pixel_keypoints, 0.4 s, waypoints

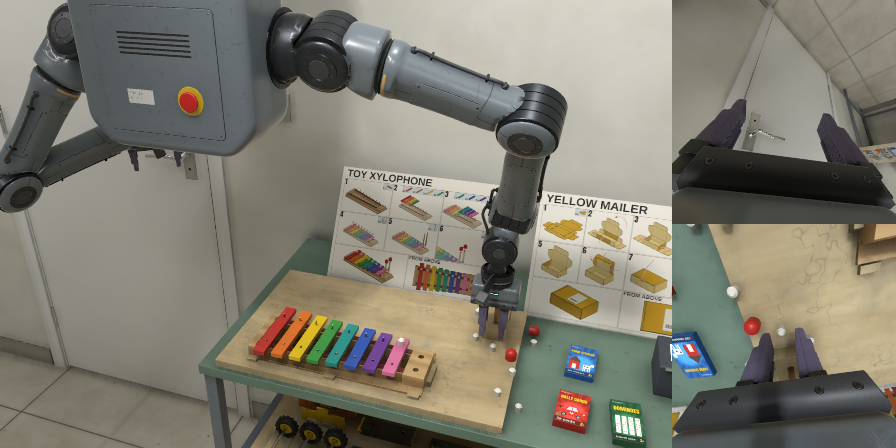R 336 228 1438, 2 89 46, -93 -15 33, 30. L -459 -159 1713, -9 57 82, -97 13 -20, 94. Base. Camera 944, -3 -89 -46

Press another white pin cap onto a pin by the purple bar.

R661591503667663503644658503 L315359500 B500500500
